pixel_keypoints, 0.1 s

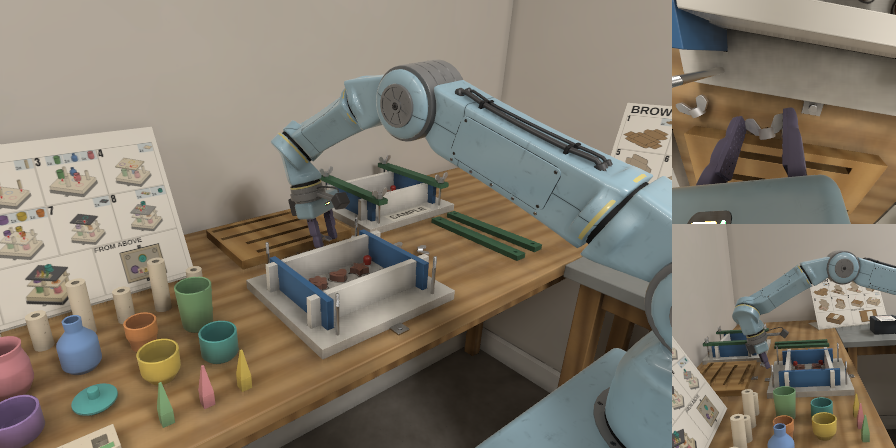R -34 34 966, 22 94 24, -55 33 -77, 41. Camera 1251, -1 -92 -39

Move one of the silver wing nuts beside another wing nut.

R475403478497484473483497480
